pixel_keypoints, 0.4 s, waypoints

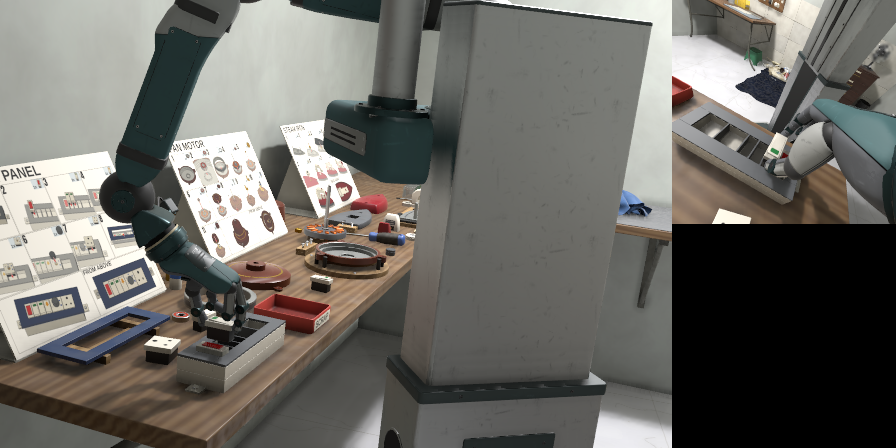R -177 148 1173, 2 86 51, 94 15 -29, 25, tips 15 20 124, 15 74 125, 7 45 63. Base. Camera 504, 10 -97 -22

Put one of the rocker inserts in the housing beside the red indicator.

R374551499374646498392651502t501515497i502487498m500500500 B500500500
